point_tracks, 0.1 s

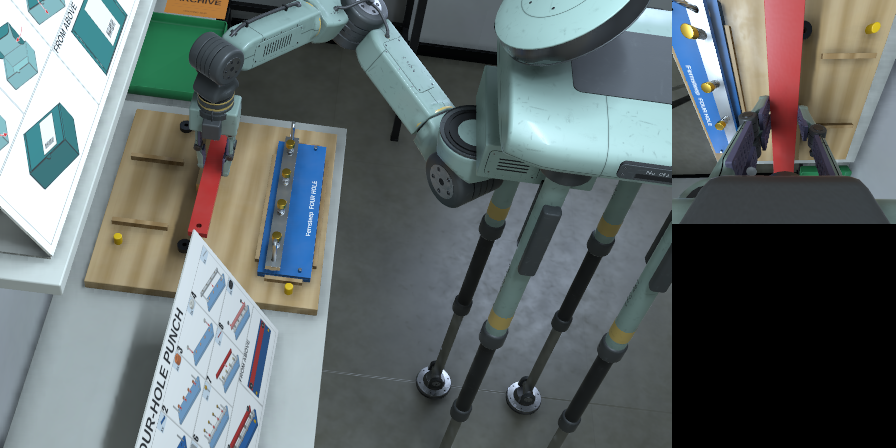R -225 -119 1787, -11 63 77, -99 -15 -2, 34. Base. Camera 2311, 10 -63 -77
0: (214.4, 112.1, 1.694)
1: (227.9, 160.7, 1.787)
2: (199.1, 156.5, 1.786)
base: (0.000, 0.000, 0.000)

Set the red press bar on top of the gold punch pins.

0: (247.5, 112.4, 1.701)
1: (257.0, 160.2, 1.794)
2: (234.6, 157.0, 1.793)
